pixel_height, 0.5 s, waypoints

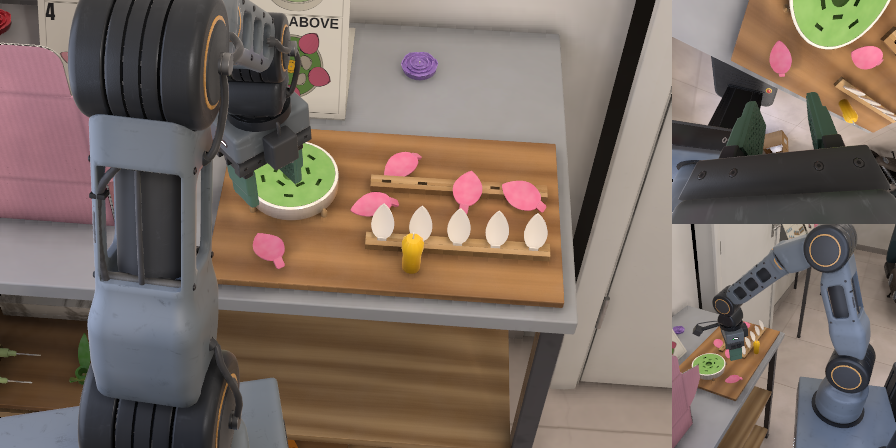R -80 920 824, 4 100 -4, 80 0 60, 48. Camera 1069, 0 77 64, 100 0 0

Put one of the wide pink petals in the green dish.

R267242029501514500500
